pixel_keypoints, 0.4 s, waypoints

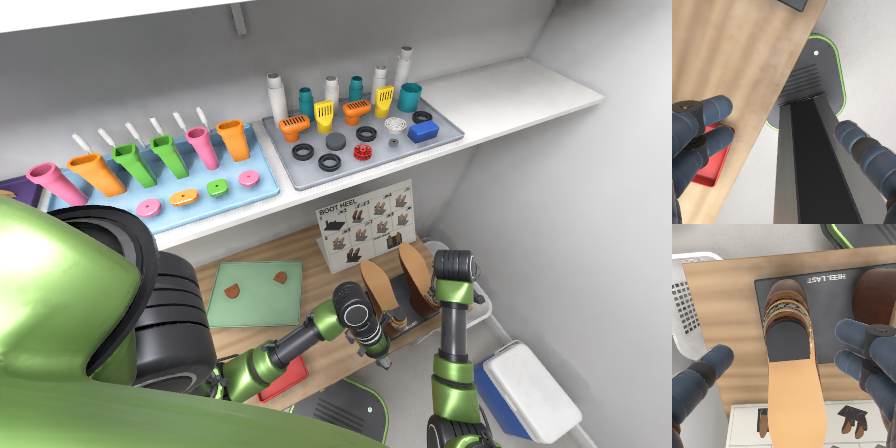R 336 201 774, 2 59 81, -91 35 -23, 70, tips 0 -44 145, 12 43 146, -12 43 146. L 83 340 693, 0 58 81, 71 57 -41, 70, tips 0 44 146, 12 -43 147, -12 -43 147. Base. Head 22 54. Camera 1828, 0 -58 -81

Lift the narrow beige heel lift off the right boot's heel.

R624572507620588507596605506t500500501i500501500m500501500 L534671500543706497516665502t500500500i500500500m500500500 B500500500 E499500
